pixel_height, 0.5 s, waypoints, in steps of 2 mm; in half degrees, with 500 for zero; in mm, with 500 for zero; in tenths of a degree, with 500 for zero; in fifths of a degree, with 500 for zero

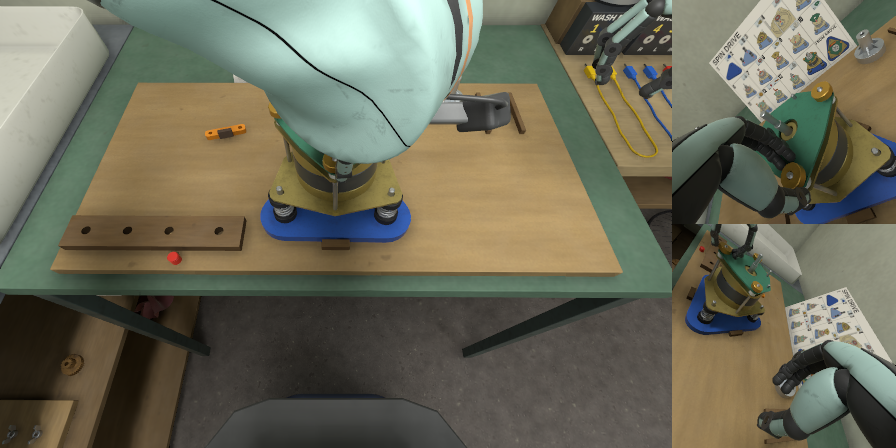R 302 216 293, -1 100 0, -81 -1 59, 29, tips 12 18 105, 20 60 105, 6 60 105. L -1 255 222, 1 100 0, 27 -1 -96, 29, tips 13 -18 104, 20 -60 106, 5 -60 105. Base. Head 0 46. Camera 1239, 0 87 49, 100 0 0

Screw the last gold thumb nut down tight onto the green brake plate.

R627078512500500500499t500500500m499500500 L334157492500469501493t500496500i500506500m500504500 B500500500
